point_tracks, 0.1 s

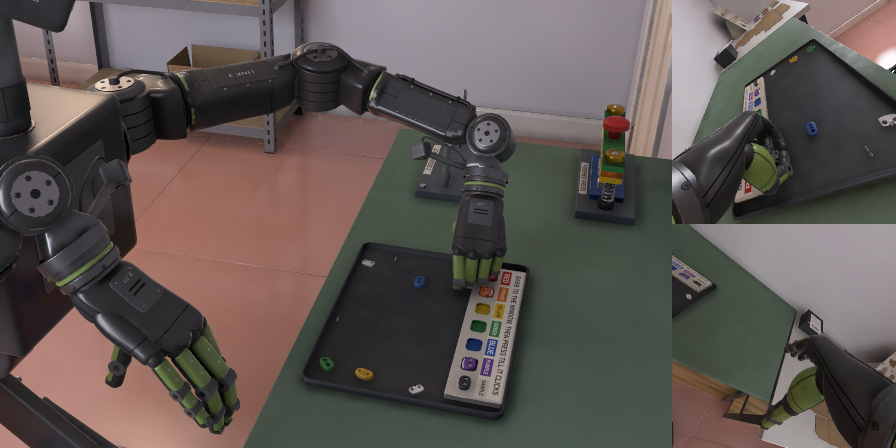R -154 154 861, 0 86 51, 94 17 -28, 96, tips 15 -12 123, 21 106 124, 4 106 125, -13 107 122, -28 104 102. L 182 91 1375, -9 86 50, 15 -49 86, 0, tips 17 -40 106, 19 -53 108, 6 -44 68, -10 -41 61, -21 -40 55. Base. Camera 789, 0 -86 -52
0: (156.9, 282.3, 0.800)
1: (115.0, 375.3, 0.878)
2: (226.4, 402.8, 0.845)
3: (0.015, -0.012, 0.123)
4: (0.021, 0.106, 0.124)
5: (0.004, 0.106, 0.125)
6: (-0.013, 0.107, 0.122)
7: (-0.028, 0.104, 0.102)
10: (470.5, 214.6, 1.314)
11: (457.7, 280.7, 1.383)
12: (457.2, 288.1, 1.366)
13: (0.017, -0.040, 0.106)
14: (0.019, -0.053, 0.108)
15: (0.006, -0.044, 0.068)
16: (-0.010, -0.041, 0.061)
17: (-0.021, -0.040, 0.055)
base: (0.000, 0.000, 0.000)

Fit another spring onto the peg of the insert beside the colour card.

0: (156.7, 282.4, 0.799)
1: (115.0, 375.4, 0.878)
2: (226.5, 402.8, 0.845)
10: (471.4, 214.7, 1.314)
11: (458.6, 280.8, 1.384)
12: (458.1, 288.3, 1.366)
13: (0.018, -0.042, 0.105)
14: (0.019, -0.051, 0.107)
16: (-0.010, -0.041, 0.062)
17: (-0.021, -0.040, 0.054)
